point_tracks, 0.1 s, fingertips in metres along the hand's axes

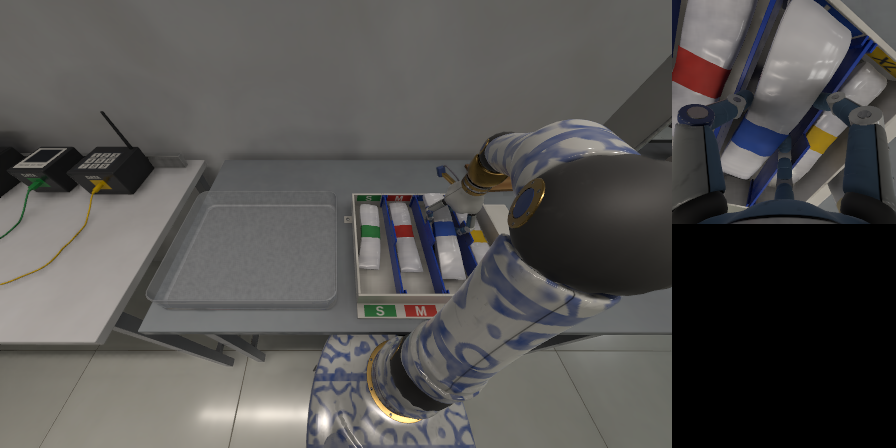R 316 -14 644, 0 48 87, 100 1 -1, 69, tips 0 -46 147, 36 24 147, -33 20 146. Base. Head 0 52. Camera 569, 0 -62 -78
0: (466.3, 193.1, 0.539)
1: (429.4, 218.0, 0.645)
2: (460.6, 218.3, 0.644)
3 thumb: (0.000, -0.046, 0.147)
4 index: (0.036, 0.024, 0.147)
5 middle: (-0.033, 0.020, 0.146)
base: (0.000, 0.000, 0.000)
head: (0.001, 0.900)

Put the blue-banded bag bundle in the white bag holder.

0: (465.9, 193.8, 0.542)
1: (431.8, 218.5, 0.647)
2: (457.6, 218.7, 0.646)
3 thumb: (0.000, -0.043, 0.147)
4 index: (0.034, 0.020, 0.146)
5 middle: (-0.034, 0.019, 0.146)
head: (-0.002, 0.898)
